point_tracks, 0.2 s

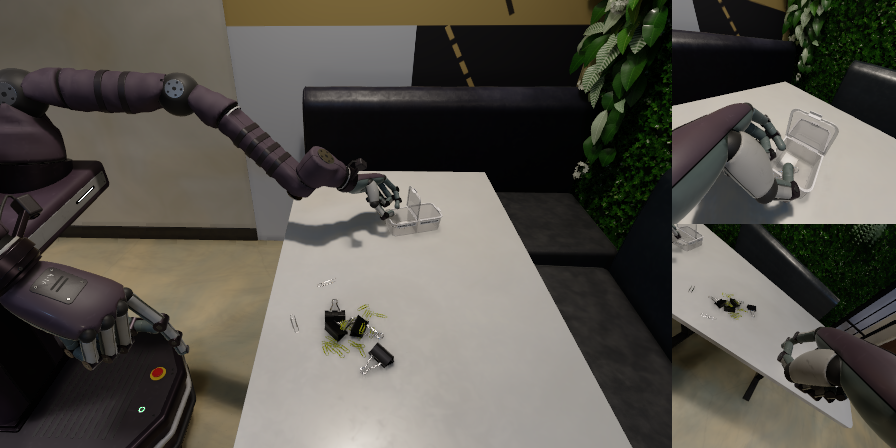R -269 160 505, 1 82 58, 100 2 -4, 0, tips 35 89 106, 29 118 141, 6 32 67, -9 29 61, -21 30 56. L 157 -28 1066, 63 76 15, -48 53 -70, 9, tips 16 -24 122, 16 -60 123, 7 -35 78, -9 -32 69, -22 -32 62. Camera 634, -1 -82 -57
0: (80.1, 281.1, 0.436)
1: (107.9, 352.9, 0.506)
2: (123.9, 353.4, 0.505)
3: (0.035, 0.089, 0.106)
4: (0.029, 0.118, 0.141)
5: (0.006, 0.032, 0.067)
6: (-0.009, 0.029, 0.061)
7: (-0.021, 0.030, 0.056)
10: (367.2, 175.8, 1.048)
11: (393.6, 214.9, 1.056)
12: (397.8, 209.3, 1.076)
13: (0.016, -0.024, 0.122)
14: (0.016, -0.060, 0.123)
15: (0.007, -0.035, 0.078)
16: (-0.009, -0.032, 0.069)
17: (-0.022, -0.032, 0.062)

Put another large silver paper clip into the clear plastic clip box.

0: (80.0, 281.2, 0.436)
1: (107.9, 353.0, 0.506)
2: (123.8, 353.5, 0.505)
3: (0.035, 0.089, 0.105)
5: (0.006, 0.031, 0.067)
7: (-0.021, 0.030, 0.057)
15: (0.007, -0.035, 0.080)
